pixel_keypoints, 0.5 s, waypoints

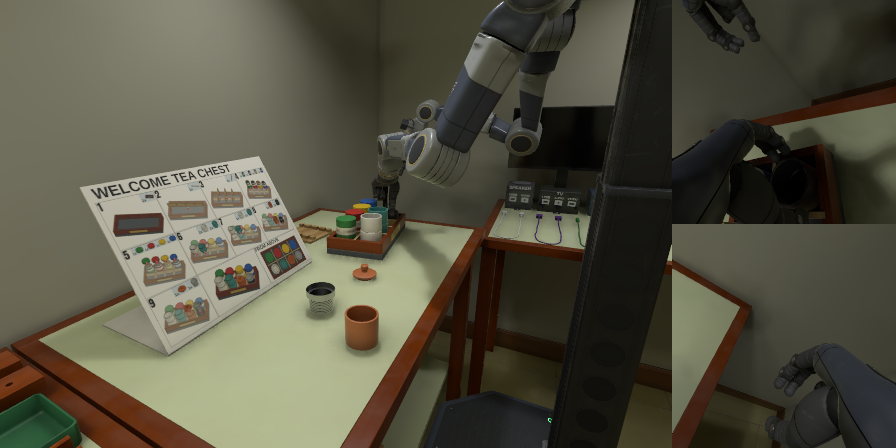R 214 -191 1298, 3 95 30, -75 -18 64, 30, tips 15 24 124, 24 70 125, 6 70 125, -10 40 66, -22 39 60. L 171 -45 1122, 3 96 29, 1 29 -96, 61, tips 15 -8 124, 24 -84 125, 6 -84 125, -10 -41 58, -22 -40 53. Base. Camera 368, -3 -95 -30

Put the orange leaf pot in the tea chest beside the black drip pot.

R558370500564421497551419503t500500500i500499500m500500500r500500500l500500500 L549389453552455448547445460t500503500i500495500m500496500r500500506l501502504 B500500500
